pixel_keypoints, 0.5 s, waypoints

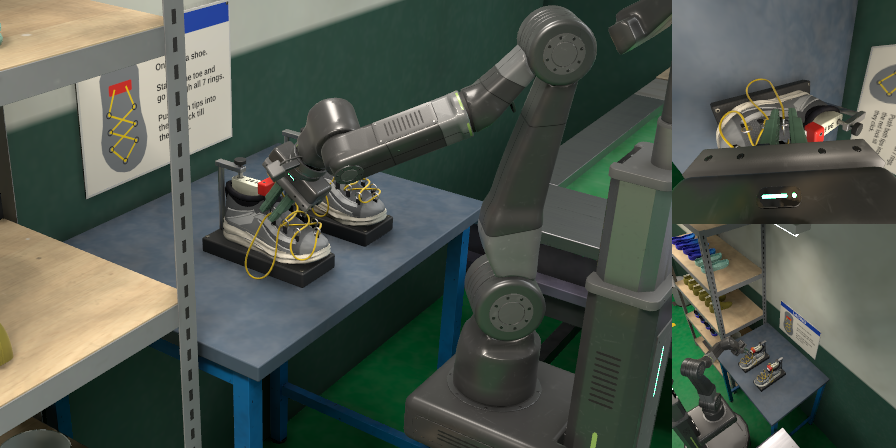R -112 -24 1726, -49 58 65, -66 -74 16, 12. Base. Camera 859, 3 -90 -44

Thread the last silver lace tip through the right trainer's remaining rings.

R476415491451479499440457498 B500500500
